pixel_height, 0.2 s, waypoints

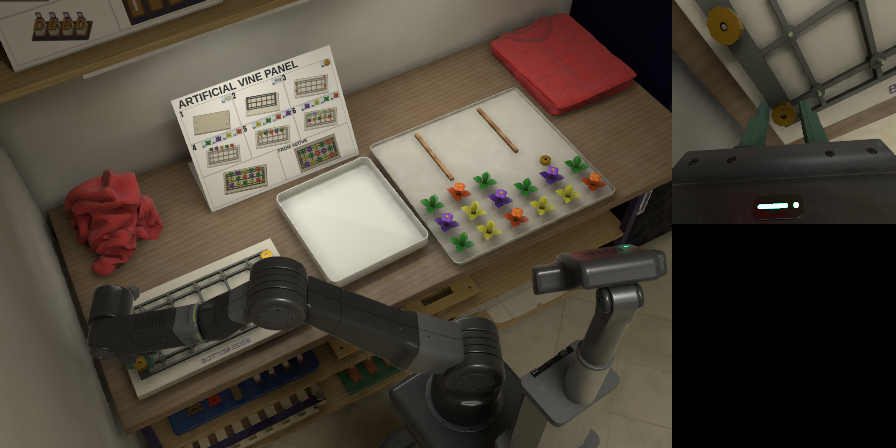R -497 1474 782, 0 100 0, 100 0 3, 35. Base. Camera 1520, -4 79 61, 100 5 0

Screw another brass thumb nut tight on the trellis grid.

R139362046500468500500 B500500500
